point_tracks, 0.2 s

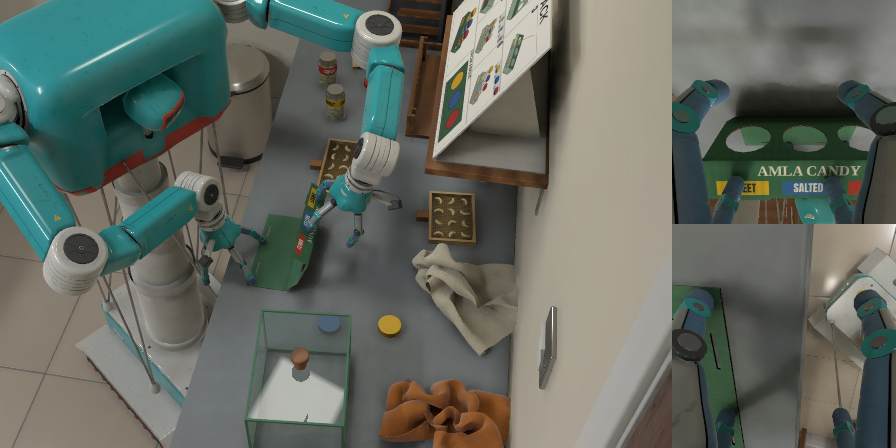R -213 77 1794, 25 66 71, -56 -50 66, 126, tips 0 -73 123, 72 0 123, 0 72 123, -73 0 123. L -2 -10 1727, -36 55 76, 51 79 -33, 105, tips 0 59 123, 60 0 123, 0 -59 123, -60 0 123. Base. Camera 1419, 0 -64 -76
0: (213.4, 222.0, 1.708)
1: (250.8, 278.6, 1.745)
2: (217.3, 241.6, 1.842)
3: (0.000, -0.073, 0.123)
4: (0.072, 0.000, 0.123)
5: (0.000, 0.072, 0.123)
6: (-0.073, 0.000, 0.123)
10: (356.3, 183.1, 1.636)
11: (350.1, 242.7, 1.706)
12: (318.2, 193.8, 1.747)
13: (0.000, 0.059, 0.123)
14: (0.060, 0.000, 0.123)
15: (0.000, -0.059, 0.123)
16: (-0.060, 0.000, 0.123)
base: (0.000, 0.000, 0.000)

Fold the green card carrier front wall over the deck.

0: (214.7, 224.8, 1.713)
1: (249.1, 280.5, 1.756)
2: (217.5, 244.6, 1.843)
3: (0.000, -0.063, 0.126)
6: (-0.064, 0.000, 0.126)
10: (348.1, 182.3, 1.638)
11: (340.7, 241.4, 1.709)
12: (309.3, 191.7, 1.748)
13: (0.000, 0.060, 0.123)
15: (0.000, -0.060, 0.123)
